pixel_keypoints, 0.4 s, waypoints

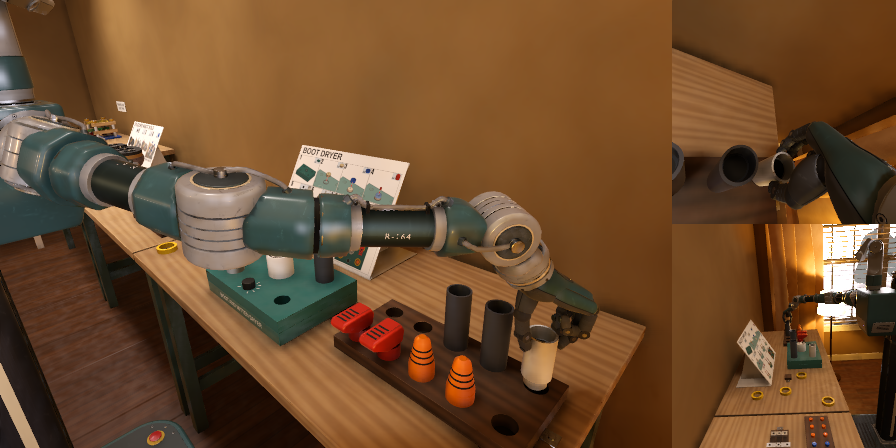R 301 166 574, 5 92 38, 98 -12 18, 35, tips 15 19 124, 24 69 126, 6 68 125, -10 40 64, -22 39 58. Base. Camera 498, -5 -93 -37

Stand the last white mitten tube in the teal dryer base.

R724464437697591443723584441t502516497i499492498m500492497r500500496l501500496 B500500500
